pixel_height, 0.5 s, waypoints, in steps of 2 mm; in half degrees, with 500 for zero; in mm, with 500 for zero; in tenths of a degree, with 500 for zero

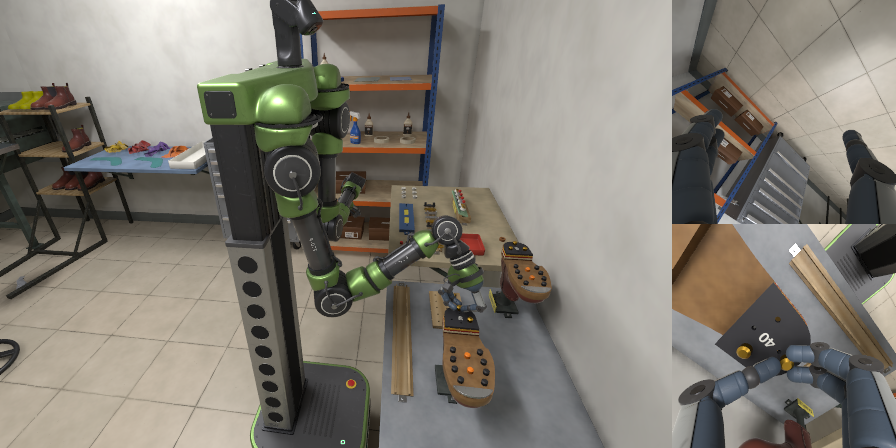R 314 687 746, 0 100 0, -68 0 73, 5, tips 0 -12 129, 12 11 130, -12 10 130. L 21 818 1534, 6 88 48, -79 33 -51, 126, tips 0 75 145, 12 -74 147, -12 -74 147. Base. Camera 1703, -2 48 88, 100 3 0

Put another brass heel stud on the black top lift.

R458311505500500500497t500501499i500499499m500499499 L345219442 B500500500
